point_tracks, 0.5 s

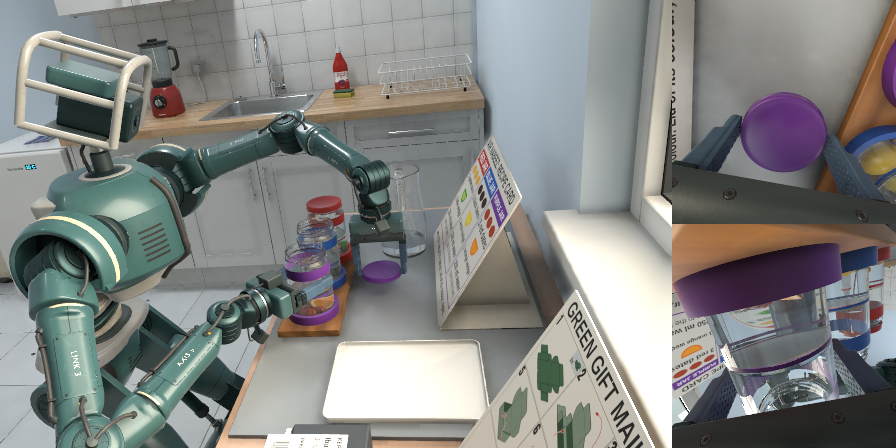R -52 103 1117, 72 -35 60, -69 -21 70, 88. L 98 96 1196, 13 91 39, -98 6 17, 86. Base. Camera 637, -12 -91 -39
0: (262.2, 300.0, 1.045)
1: (327.6, 281.5, 1.079)
2: (292.5, 267.0, 1.155)
10: (374.8, 216.4, 1.149)
11: (356.0, 268.3, 1.205)
12: (404.7, 265.9, 1.187)
base: (0.000, 0.000, 0.000)

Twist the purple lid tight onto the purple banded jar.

0: (262.2, 300.0, 1.045)
1: (325.9, 280.9, 1.082)
2: (294.1, 267.7, 1.151)
10: (347.6, 171.8, 1.087)
11: (331.1, 228.4, 1.142)
12: (377.5, 225.8, 1.126)
